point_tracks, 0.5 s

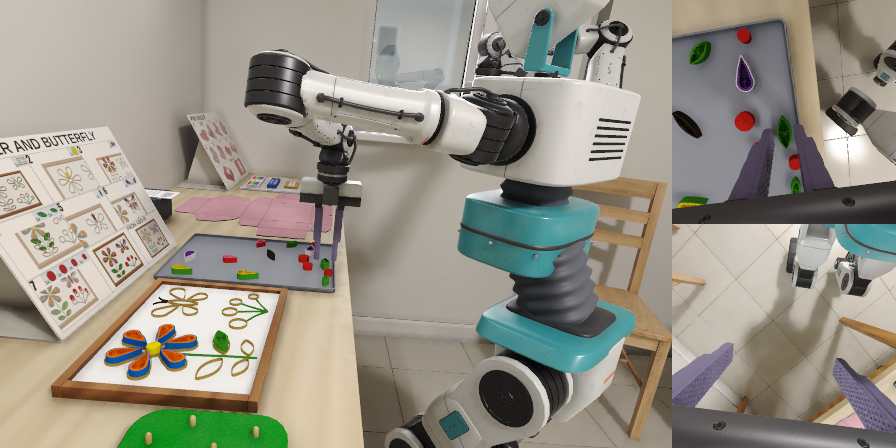R 376 -207 1159, -9 96 28, -75 12 -65, 128. L -23 66 955, -9 96 28, 100 9 2, 27. Base. Camera 370, 9 -96 -28
0: (481.9, 101.0, 1.125)
1: (487.8, 146.7, 1.207)
2: (458.2, 146.9, 1.111)
10: (329.2, 200.4, 0.921)
11: (335.0, 253.5, 0.955)
12: (314.2, 251.7, 0.954)
base: (0.000, 0.000, 0.000)

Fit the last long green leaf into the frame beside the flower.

0: (481.8, 101.1, 1.125)
1: (487.8, 146.8, 1.207)
2: (458.2, 147.0, 1.111)
10: (329.1, 206.0, 0.924)
11: (332.7, 258.5, 0.957)
12: (316.4, 257.0, 0.957)
